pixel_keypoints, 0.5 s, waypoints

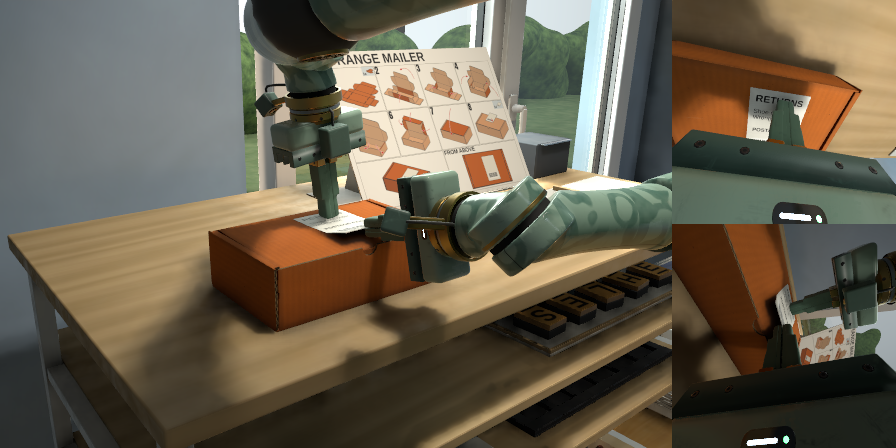R 48 3 753, -57 0 82, -15 -98 -10, 0. L -10 -22 832, 12 92 38, 80 -32 51, 0. Base. Camera 322, 0 -95 -31

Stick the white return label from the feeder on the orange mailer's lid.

R612498499541519500537481499 L479347502498476504483485501 B500500500
